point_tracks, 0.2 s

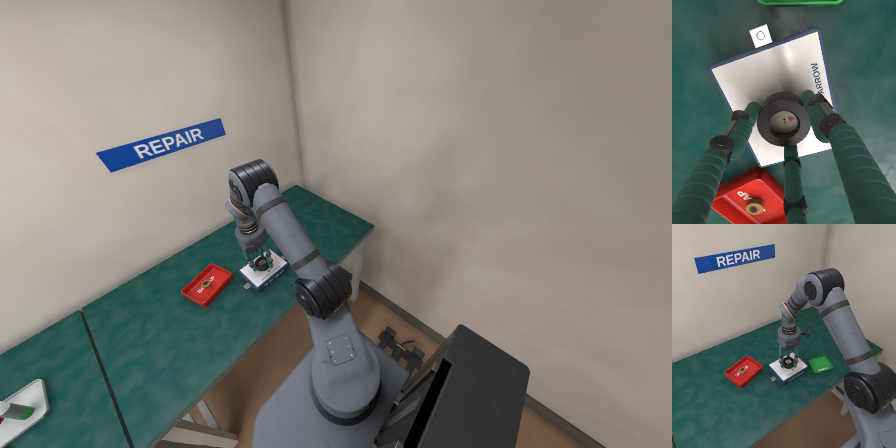R -301 160 918, 1 73 68, 96 17 -20, 56. Camera 808, 0 -73 -69
0: (254.1, 242.4, 0.836)
1: (253.3, 260.1, 0.925)
2: (270.0, 264.0, 0.910)

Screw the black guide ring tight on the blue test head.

0: (253.9, 242.4, 0.836)
1: (254.7, 259.3, 0.928)
2: (268.1, 264.9, 0.907)
